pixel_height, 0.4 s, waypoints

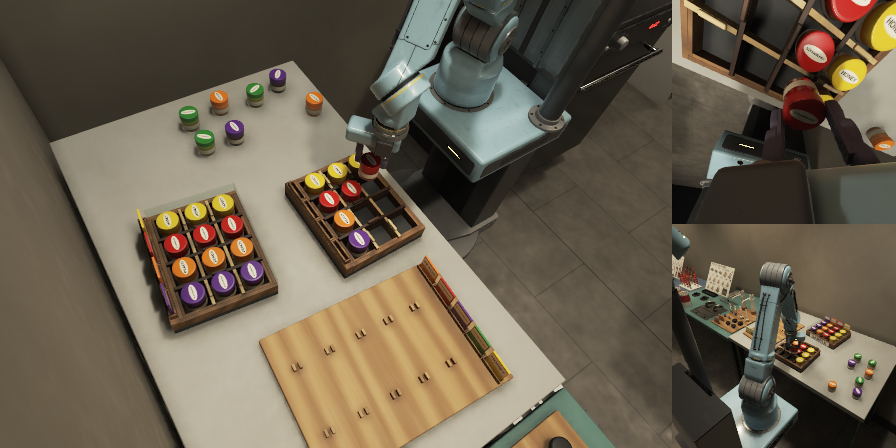R 159 739 635, 0 100 -1, -96 0 27, 41. Base. Camera 861, 8 84 54, 100 -9 0

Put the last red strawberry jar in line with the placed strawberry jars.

R387162119500499500490 B500500500
